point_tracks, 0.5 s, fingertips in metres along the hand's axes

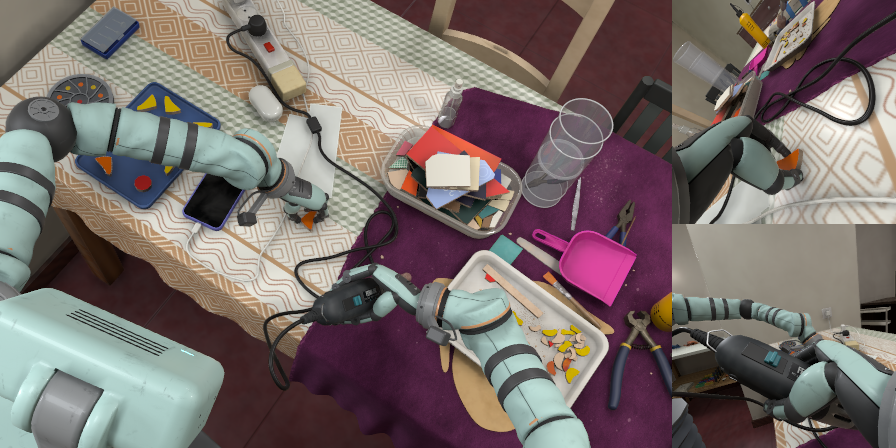R 7 113 1051, -87 42 26, -37 -90 21, 22, tips 11 17 104, 17 56 106, 2 49 104. L -50 -9 1275, -6 44 90, -100 -1 -7, 10, tips 13 -23 104, 12 -55 105, 5 -37 58. Base. Camera 1155, 7 -44 -90
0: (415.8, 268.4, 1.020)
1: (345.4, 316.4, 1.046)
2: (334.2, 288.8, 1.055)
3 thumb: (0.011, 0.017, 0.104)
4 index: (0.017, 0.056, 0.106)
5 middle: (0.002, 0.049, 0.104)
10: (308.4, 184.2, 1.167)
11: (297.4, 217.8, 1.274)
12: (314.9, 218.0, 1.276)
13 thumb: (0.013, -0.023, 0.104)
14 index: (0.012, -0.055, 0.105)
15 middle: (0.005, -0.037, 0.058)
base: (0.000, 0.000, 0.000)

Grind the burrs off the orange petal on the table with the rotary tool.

0: (416.1, 268.1, 1.018)
1: (343.7, 311.6, 1.047)
2: (336.4, 293.4, 1.053)
3 thumb: (0.014, 0.029, 0.103)
4 index: (0.017, 0.046, 0.104)
5 middle: (0.003, 0.048, 0.104)
10: (309.2, 184.6, 1.165)
11: (301.0, 216.8, 1.273)
12: (312.2, 219.8, 1.272)
13 thumb: (0.013, -0.027, 0.103)
14 index: (0.013, -0.052, 0.104)
15 middle: (0.005, -0.037, 0.057)
